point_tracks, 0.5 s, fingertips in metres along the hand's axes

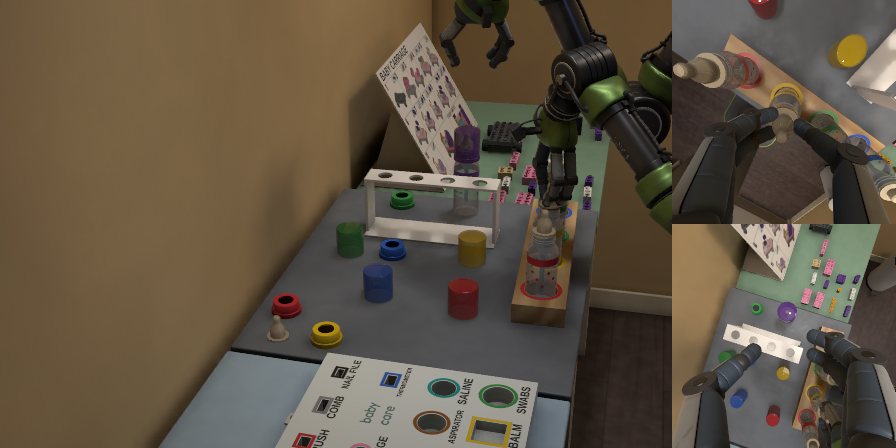R 244 -294 1649, 0 64 77, 99 -8 6, 50, tips 0 -34 146, 12 33 147, -12 33 147. L 357 -50 1556, -1 93 37, -23 -36 90, 16, tips 0 18 146, 12 -15 147, -12 -16 146. Base. Camera 831, -5 -89 -45
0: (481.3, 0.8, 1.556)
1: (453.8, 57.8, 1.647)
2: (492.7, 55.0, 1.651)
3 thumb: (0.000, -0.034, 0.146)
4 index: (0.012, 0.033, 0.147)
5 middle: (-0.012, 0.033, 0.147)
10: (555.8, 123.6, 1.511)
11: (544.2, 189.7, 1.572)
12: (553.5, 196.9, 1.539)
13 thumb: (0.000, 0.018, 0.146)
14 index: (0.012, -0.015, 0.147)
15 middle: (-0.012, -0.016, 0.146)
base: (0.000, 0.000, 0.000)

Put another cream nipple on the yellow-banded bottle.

0: (480.3, 1.8, 1.559)
1: (452.7, 58.9, 1.649)
2: (491.5, 56.1, 1.654)
10: (555.7, 127.1, 1.513)
11: (546.0, 194.4, 1.568)
12: (551.4, 198.6, 1.549)
13 thumb: (0.000, 0.011, 0.143)
14 index: (0.012, -0.009, 0.145)
15 middle: (-0.012, -0.011, 0.144)
